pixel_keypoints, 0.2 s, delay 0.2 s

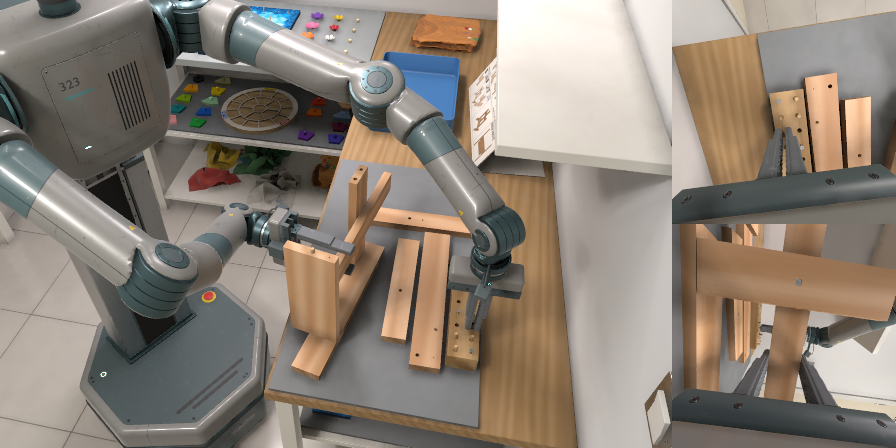R 24 70 1158, 91 28 -29, -1 -71 -71, 50. L 273 196 1147, 1 71 71, -98 -14 15, 6. Base. Camera 1818, -1 -71 -71

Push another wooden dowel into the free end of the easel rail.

R458525500511564496511535503 L643560472628618474639620475 B500500500
